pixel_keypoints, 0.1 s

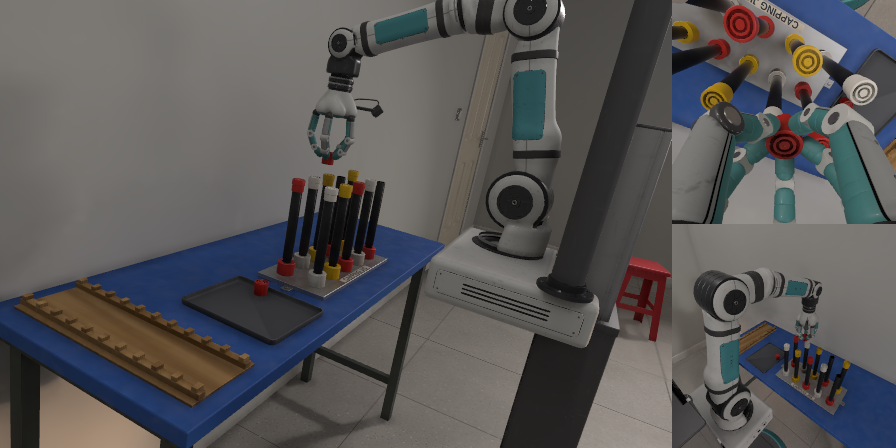R -17 -175 1203, -17 95 26, -80 2 -60, 25, tips 0 -19 145, 19 -6 145, 13 17 146, -12 17 146, -19 -6 146. Base. Camera 475, 17 -95 -26

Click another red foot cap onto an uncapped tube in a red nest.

R506320540503390536494390543t500528480i463512469m475467467r523467467l539515466 B500500500
